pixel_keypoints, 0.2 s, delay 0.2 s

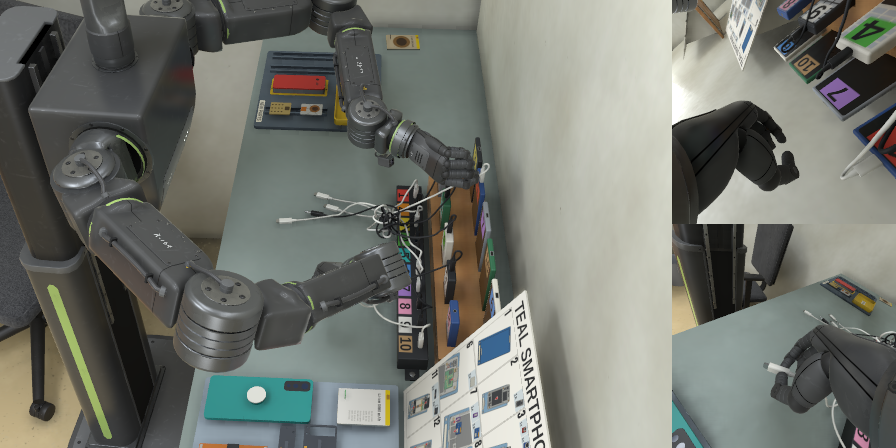R -30 135 1309, -33 76 57, -28 -65 71, 0, tips 15 31 90, 16 46 92, 6 38 53, -9 36 47, -18 35 43. L 236 -93 1331, 98 1 19, -13 -70 70, 6, tips 14 -26 90, 15 -53 92, 5 -37 62, -9 -34 55, -18 -32 50. Base. Camera 1109, 0 -71 -71

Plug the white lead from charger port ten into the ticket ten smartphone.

R511502475511594483508578486t501507496i501493496m500500500r500500500l500500501 L571412500638405501642423499t500500500i500500499m500500500r500500499l501500499 B500500500
